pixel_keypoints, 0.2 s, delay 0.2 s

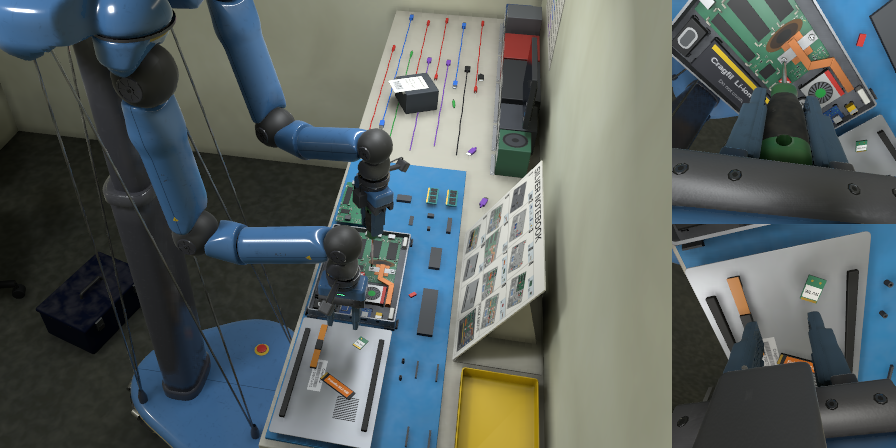R 16 205 1485, 1 74 67, 98 13 -16, 44. L 85 2 1616, 1 74 67, 48 58 -65, 33. Base. Camera 1259, -1 -74 -67

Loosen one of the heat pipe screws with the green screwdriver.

R506584500 L536443502542509506528496498 B500500500
